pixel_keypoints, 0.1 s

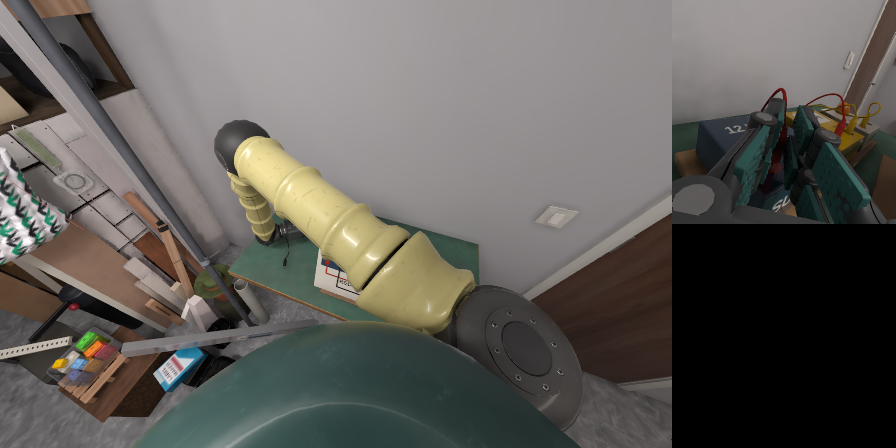R -59 -7 945, 96 -21 19, 28 72 -63, 12. Base. Head -34 49. Camera 815, 0 -66 -75

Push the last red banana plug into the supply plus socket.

R457506506484495502486500511 B500500500 E501500
